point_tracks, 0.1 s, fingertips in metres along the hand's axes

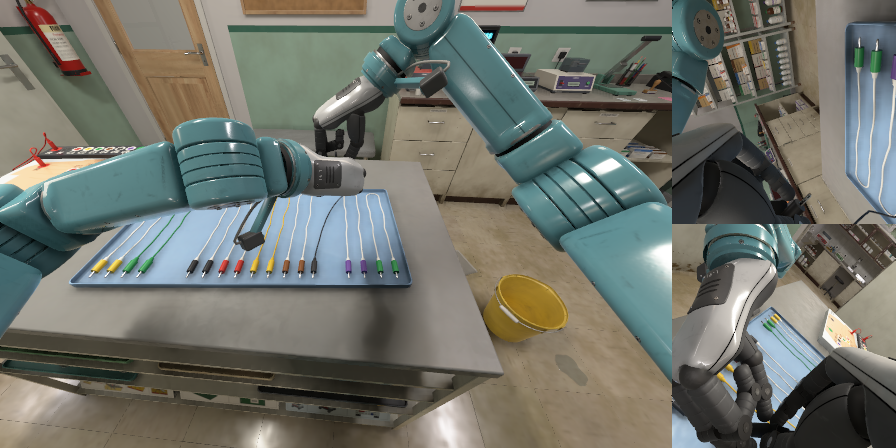R 2 -102 399, -2 74 68, -100 -2 -1, 0, tips 16 36 124, 17 58 125, 7 44 63. L 2 -80 397, 0 -23 97, -100 0 0, 9, tips 15 -30 124, 15 -64 126, 7 -44 67. Base. Head 0 43. Camera 388, 0 -73 -68
0: (338.3, 88.9, 0.318)
1: (341.6, 166.0, 0.399)
2: (330.4, 165.7, 0.399)
3 thumb: (0.016, 0.036, 0.124)
4 index: (0.017, 0.058, 0.125)
5 middle: (0.007, 0.044, 0.063)
10: (336.9, 181.0, 0.280)
11: (327.9, 177.9, 0.397)
12: (344.3, 178.0, 0.397)
13 thumb: (0.015, -0.030, 0.124)
14 index: (0.015, -0.064, 0.126)
15 middle: (0.007, -0.044, 0.067)
base: (0.000, 0.000, 0.000)
head: (0.001, 0.751)

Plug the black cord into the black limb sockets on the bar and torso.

0: (338.3, 88.9, 0.318)
1: (341.8, 165.9, 0.399)
2: (330.2, 165.7, 0.399)
3 thumb: (0.017, 0.051, 0.119)
4 index: (0.019, 0.044, 0.119)
10: (336.9, 181.0, 0.276)
11: (327.8, 177.9, 0.393)
12: (344.4, 177.9, 0.393)
15 middle: (0.007, -0.045, 0.071)
head: (0.003, 0.749)
